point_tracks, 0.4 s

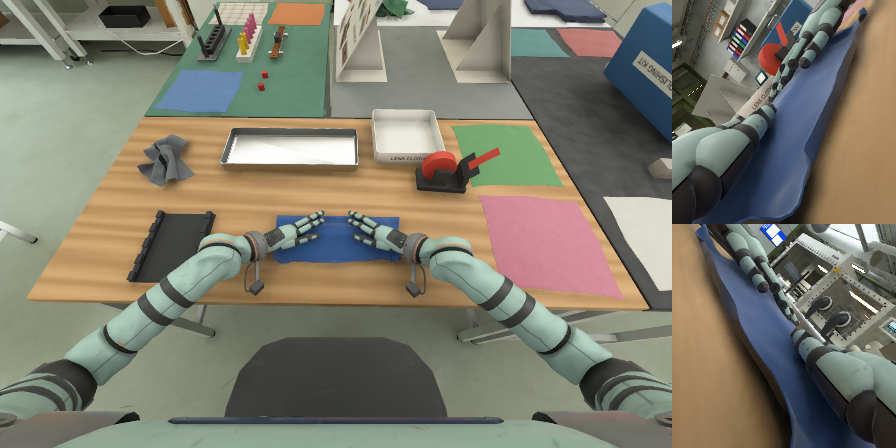R 87 48 625, -32 24 92, -69 -72 -5, 25, tips 47 87 63, 22 120 82, 4 129 85. L -88 47 626, 32 25 91, -71 71 6, 25, tips 46 -88 62, 22 -120 81, 4 -130 85. Base. Head 0 52. Camera 1349, 0 -51 -86
0: (395.7, 232.6, 0.514)
1: (376.0, 248.8, 0.626)
2: (363.6, 235.9, 0.623)
3: (0.047, 0.087, 0.063)
4: (0.022, 0.120, 0.082)
5: (0.004, 0.129, 0.085)
10: (273.6, 231.3, 0.517)
11: (293.7, 248.0, 0.627)
12: (306.2, 235.4, 0.625)
13: (0.046, -0.088, 0.062)
14: (0.022, -0.120, 0.081)
15: (0.004, -0.130, 0.085)
base: (0.000, 0.000, 0.000)
head: (-0.001, 0.900)

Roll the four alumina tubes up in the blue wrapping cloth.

0: (394.4, 225.3, 0.525)
1: (375.3, 242.5, 0.636)
2: (363.7, 230.4, 0.634)
4: (0.020, 0.116, 0.085)
5: (0.004, 0.129, 0.086)
10: (275.4, 223.8, 0.527)
11: (294.7, 241.5, 0.638)
12: (306.4, 229.8, 0.636)
14: (0.021, -0.116, 0.086)
15: (0.004, -0.128, 0.086)
